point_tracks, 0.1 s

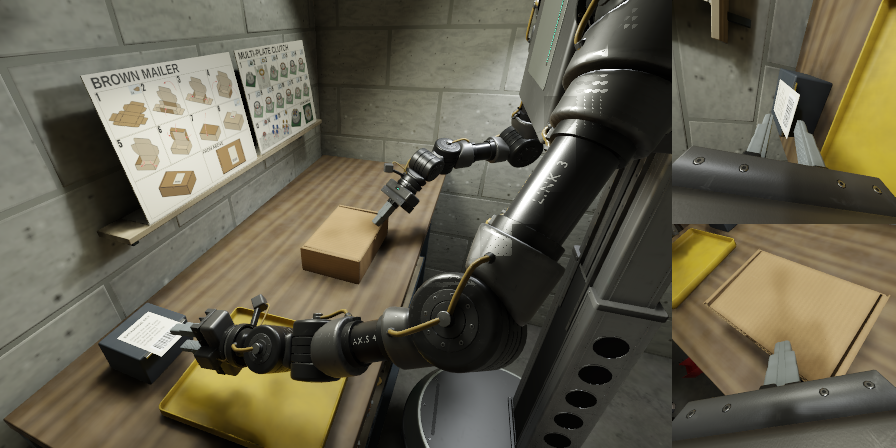R 121 -9 1003, -64 76 14, -39 -47 79, 0. L -283 211 645, -89 6 45, 27 87 41, 31. Base. Camera 604, -3 -85 -52
0: (404.4, 188.1, 0.986)
1: (378.4, 221.7, 0.995)
2: (375.1, 218.5, 1.011)
10: (231.5, 342.7, 0.590)
11: (189.0, 346.6, 0.655)
12: (176.6, 326.5, 0.634)
base: (0.000, 0.000, 0.000)

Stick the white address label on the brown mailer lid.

0: (403.8, 189.1, 0.987)
1: (378.0, 222.7, 0.997)
2: (374.7, 219.5, 1.013)
10: (220.3, 342.9, 0.606)
11: (179.9, 347.0, 0.671)
12: (167.4, 327.4, 0.650)
